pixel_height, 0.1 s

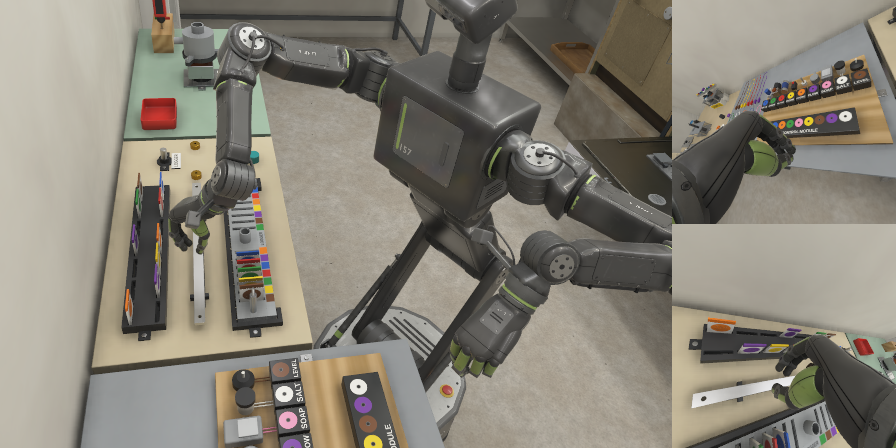R -221 822 805, 4 100 -3, -91 5 42, 18, tips 15 30 124, 24 63 125, 6 63 126, -10 40 66, -21 39 60. L 275 741 501, -1 100 0, 75 1 66, 0, tips 15 -42 124, 24 -50 125, 6 -50 125, -10 -42 60, -22 -40 55. Base. Camera 947, 6 67 74, 100 -9 0

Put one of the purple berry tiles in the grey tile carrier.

R172250123501468503501t500500500i500500500m500500500r500500500l500500500 L462362206t500498499i499501500m500501499r500500500l500500500 B500500500
